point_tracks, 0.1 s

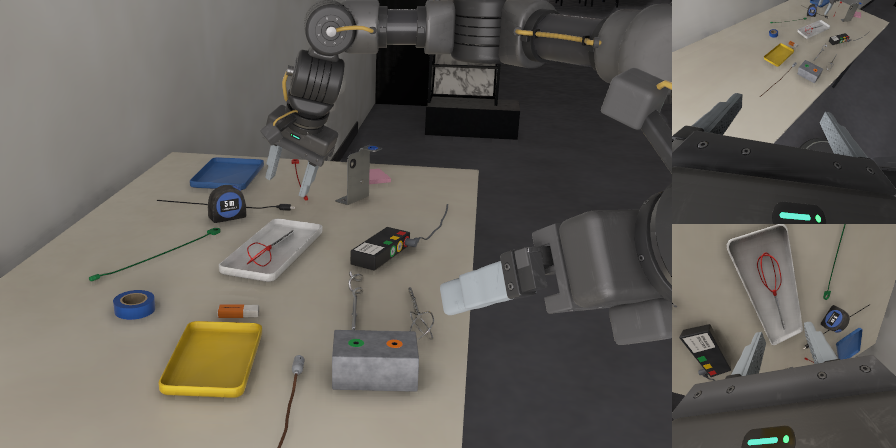R -82 -75 1330, -25 73 64, -87 -45 17, 55. L 132 44 519, -42 25 87, 90 -3 44, 110. Base. Camera 1419, 0 -93 -37
0: (303.0, 122.4, 1.254)
1: (306.1, 188.9, 1.324)
2: (268.3, 169.5, 1.337)
10: (675.8, 248.8, 0.414)
11: (604.4, 283.3, 0.548)
12: (450.9, 295.6, 0.490)
base: (0.000, 0.000, 0.000)

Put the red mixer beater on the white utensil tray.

done
